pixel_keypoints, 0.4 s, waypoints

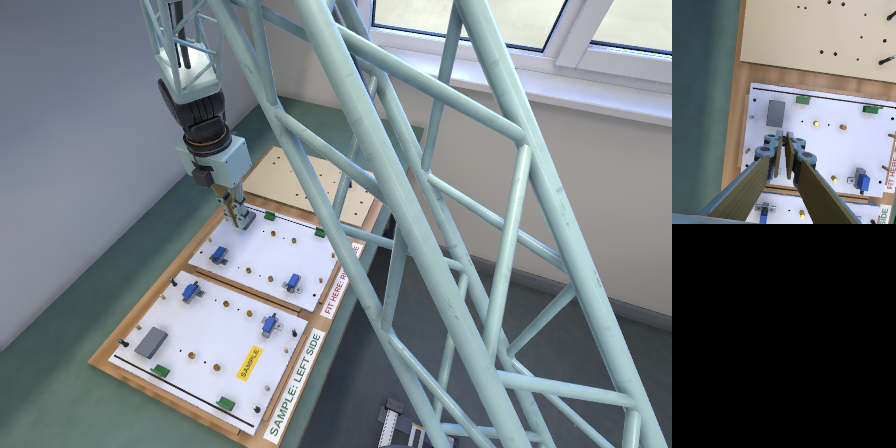R -253 -15 842, 1 63 78, 92 29 -25, 6. Camera 750, 0 -63 -78

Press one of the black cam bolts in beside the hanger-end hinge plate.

R350464469365511471370514473
